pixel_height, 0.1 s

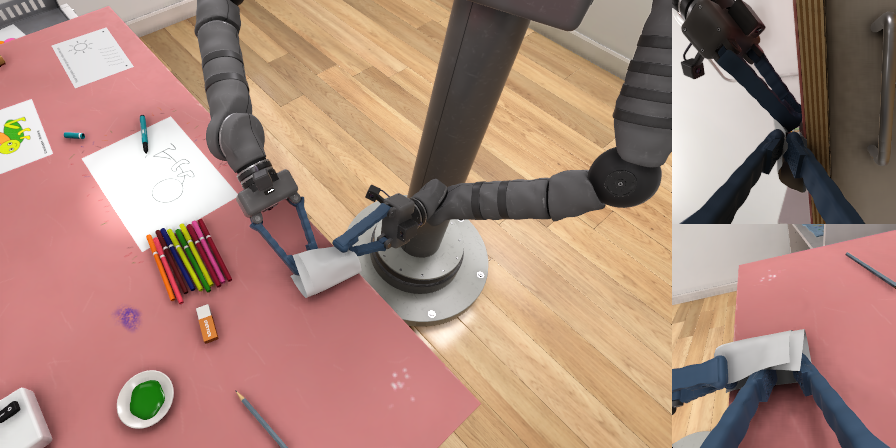R -48 673 365, 48 54 -69, -82 1 -57, 18. L 16 674 397, -79 -22 -58, 0 94 -35, 1. Camera 696, 1 83 56, 100 -1 0

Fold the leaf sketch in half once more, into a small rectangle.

R291237054503498502510 L341249018501500499499
